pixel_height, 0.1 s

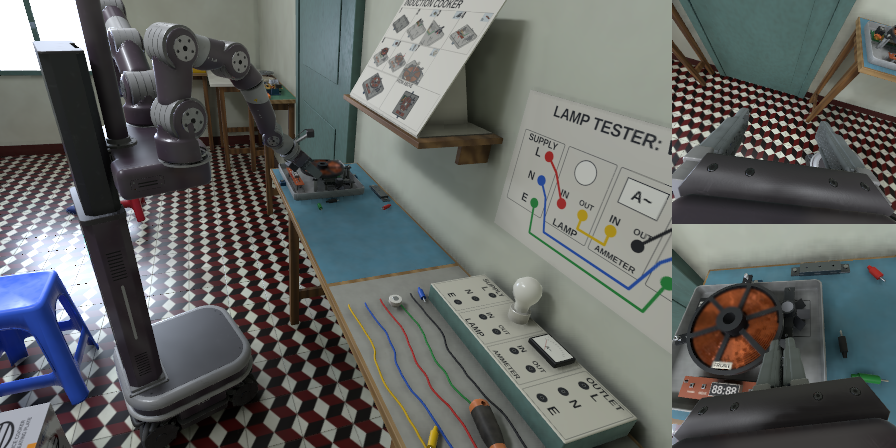R -45 530 1314, 62 70 36, 50 1 -87, 8. L -652 462 1638, 68 66 33, 42 2 -91, 94. Base. Camera 603, 2 49 87, 100 -5 0

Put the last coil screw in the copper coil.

R315173071500500501512 L171121141500500500500 B500500500
